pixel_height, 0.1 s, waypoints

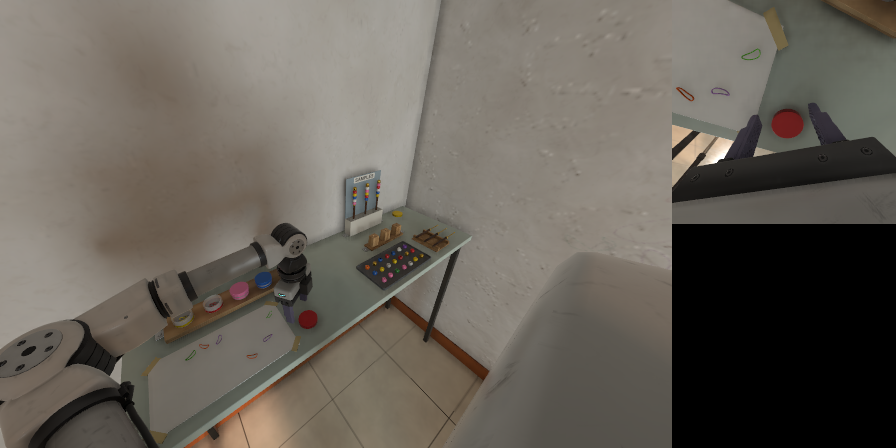R -107 512 416, 0 100 0, 33 0 95, 66. Base. Camera 552, 0 51 86, 100 0 0

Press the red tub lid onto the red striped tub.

R306312031499501498500 B501501500
